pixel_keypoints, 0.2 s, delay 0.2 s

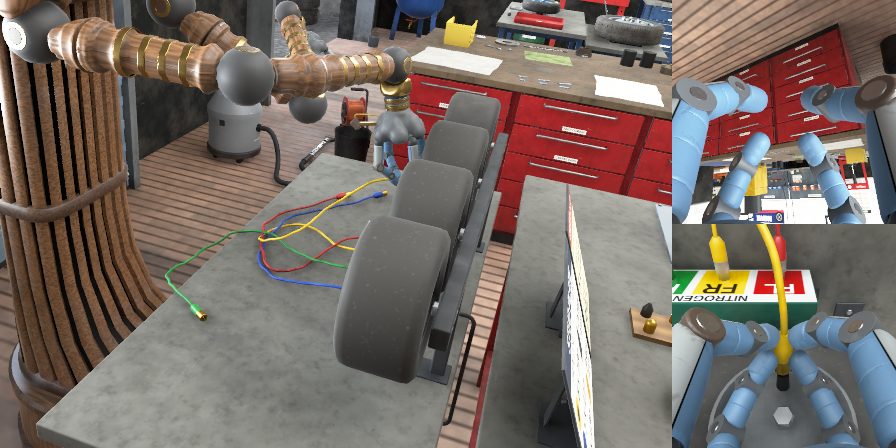R 167 -113 1547, 11 90 42, 89 -28 36, 18, tips 0 -19 174, 19 0 174, 0 19 175, -20 -2 175. L -51 -526 2193, 36 50 79, -93 16 33, 47, tips 0 34 179, 33 0 178, 0 -33 179, -33 0 178. Base. Camera 829, 10 -88 -47

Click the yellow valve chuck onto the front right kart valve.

R567364498566435499574431496t500518488i474499482m493471479r531505478 L471241500t500500500i500500500m500499500r500500500 B500500500
